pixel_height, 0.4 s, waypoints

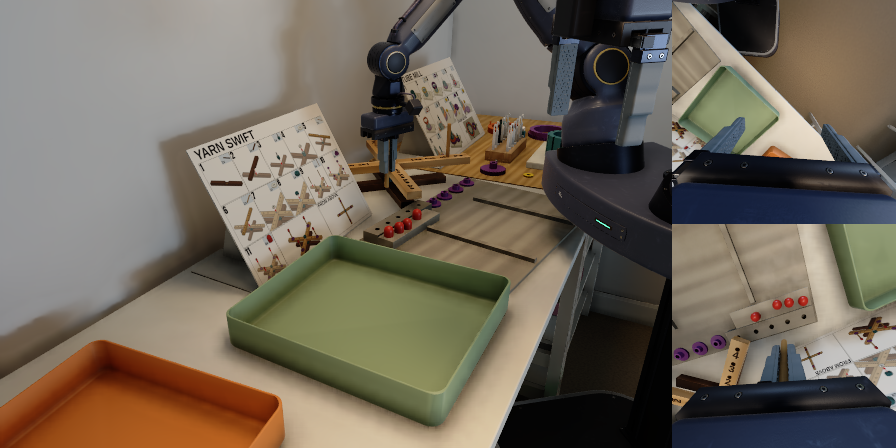R 99 381 1102, 0 100 -1, -80 0 -60, 9. L 250 136 525, 0 100 0, 16 0 -99, 110. Base. Camera 540, -1 42 91, 100 3 0

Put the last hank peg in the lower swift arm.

R403150165500500500491 L590115404500500500500 B500500500
